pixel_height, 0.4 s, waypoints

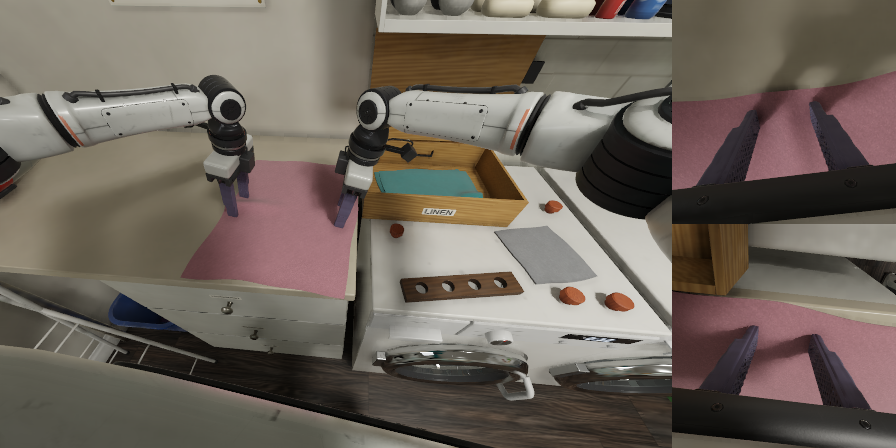R 14 406 389, -23 97 3, -13 0 -99, 60. L -254 406 425, -22 97 3, 14 0 99, 60. Base. Camera 482, 0 76 65, 100 0 0

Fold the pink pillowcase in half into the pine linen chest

R341213071500501499490 L237202073499500500484 B500500500
